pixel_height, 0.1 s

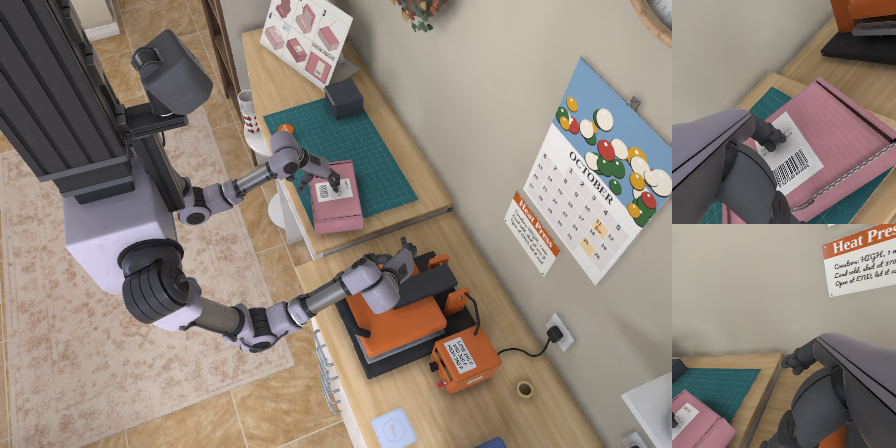R 105 1283 759, -33 61 72, 92 3 39, 96, tips 16 -12 123, 26 104 125, 5 106 125, -11 40 66, -27 38 60. L -95 1401 1065, -8 100 0, -99 -8 -12, 96, tips 15 13 123, 26 -106 124, 5 -105 126, -11 -40 66, -27 -38 59. Base. Camera 1497, -2 83 55, 100 3 0

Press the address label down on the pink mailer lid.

R385249215t500500500i500501500m500500500r500500500l500500500 L311189091499500505500t500500500i500499500m500506501r500500500l500500500
